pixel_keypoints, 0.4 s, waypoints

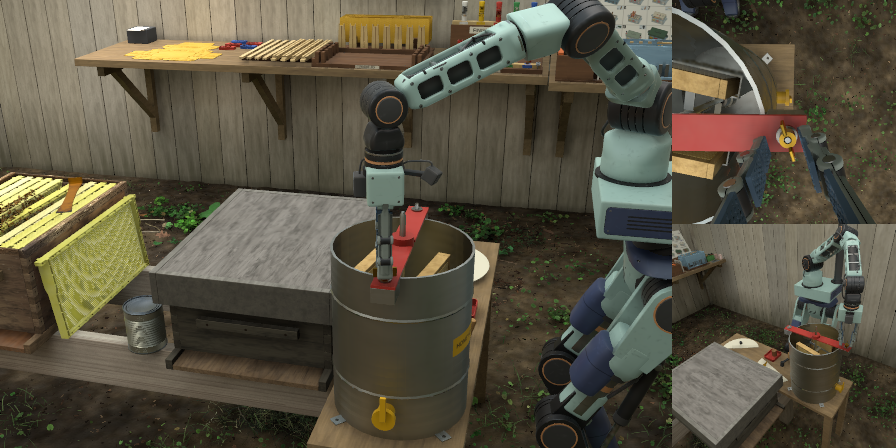R 84 66 1339, 3 91 40, 1 40 -92, 34. Base. Camera 1000, -2 -92 -40

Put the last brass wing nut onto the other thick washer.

R547449496546535496548556496 B500500500
